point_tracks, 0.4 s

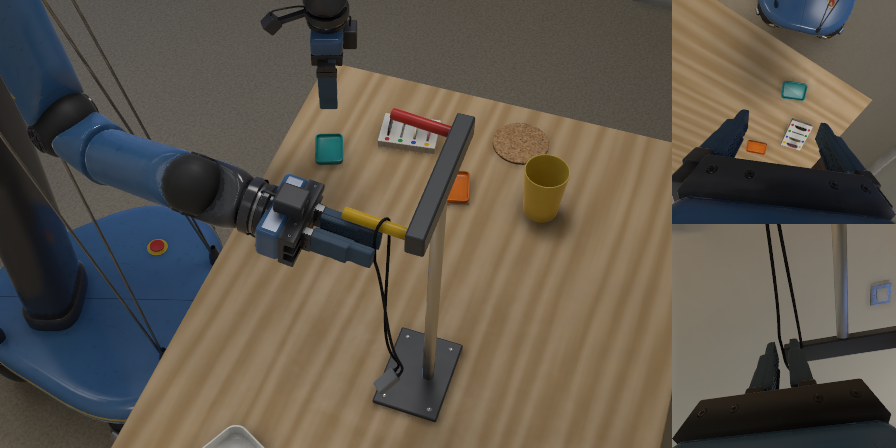R 36 26 1213, 93 33 -17, 36 -73 57, 18. L -10 -237 1709, 3 63 78, 4 -78 63, 94. Base. Camera 1382, -3 -63 -78
0: (271.4, 211.8, 1.233)
1: (360.6, 257.6, 1.202)
2: (371.9, 233.3, 1.224)
10: (326.3, 21.5, 1.615)
11: (330.7, 54.9, 1.744)
12: (327.4, 103.1, 1.673)
base: (0.000, 0.000, 0.000)

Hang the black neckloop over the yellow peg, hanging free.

0: (224.6, 195.0, 1.243)
1: (306.7, 250.5, 1.203)
2: (328.9, 206.5, 1.243)
10: (326.0, 21.3, 1.615)
11: (330.6, 54.8, 1.744)
12: (327.2, 102.9, 1.673)
